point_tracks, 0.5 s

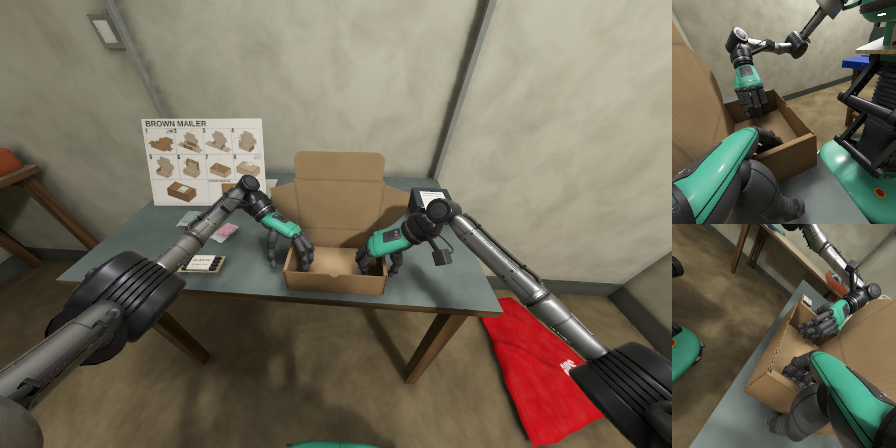R 107 122 573, -2 75 66, -99 -9 7, 45, tips 15 17 124, 21 76 125, 4 76 125, -13 77 122, -28 99 105. L -124 104 587, 5 97 23, -98 1 18, 74, tips 15 -4 124, 21 -93 126, 4 -94 126, -12 -92 121, -28 -93 108. Base. Camera 1299, -1 -75 -66
0: (384.6, 237.4, 0.494)
1: (389.6, 272.1, 0.571)
2: (364.1, 269.4, 0.575)
3: (0.015, 0.017, 0.124)
4: (0.021, 0.076, 0.125)
5: (0.004, 0.076, 0.125)
6: (-0.013, 0.077, 0.122)
7: (-0.028, 0.099, 0.105)
10: (283.1, 218.0, 0.560)
11: (271.0, 262.3, 0.596)
12: (305.0, 263.3, 0.578)
13: (0.015, -0.004, 0.124)
14: (0.021, -0.093, 0.126)
15: (0.004, -0.094, 0.126)
16: (-0.012, -0.092, 0.121)
17: (-0.028, -0.093, 0.108)
base: (0.000, 0.000, 0.000)

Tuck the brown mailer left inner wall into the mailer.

0: (384.6, 237.4, 0.494)
1: (389.6, 272.0, 0.571)
2: (364.2, 269.4, 0.576)
3: (0.015, 0.016, 0.124)
5: (0.004, 0.077, 0.125)
7: (-0.028, 0.090, 0.108)
10: (283.3, 218.2, 0.561)
11: (271.7, 262.6, 0.595)
12: (304.3, 263.5, 0.579)
13: (0.015, -0.004, 0.125)
14: (0.021, -0.089, 0.126)
15: (0.004, -0.090, 0.126)
16: (-0.012, -0.091, 0.122)
17: (-0.027, -0.093, 0.108)
